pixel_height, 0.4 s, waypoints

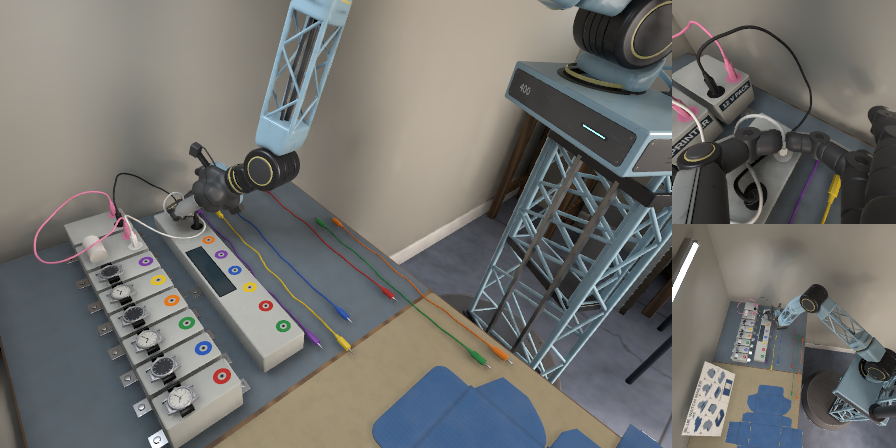R -303 540 733, -78 57 26, 33 1 94, 0, tips 0 -13 155, 30 104 172, 0 10 158, -30 104 172. Base. Camera 612, 6 61 79, 100 -9 0

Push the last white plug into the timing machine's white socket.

R187192105500500500530t500486503i500520486m500515503r500521485 B500500500
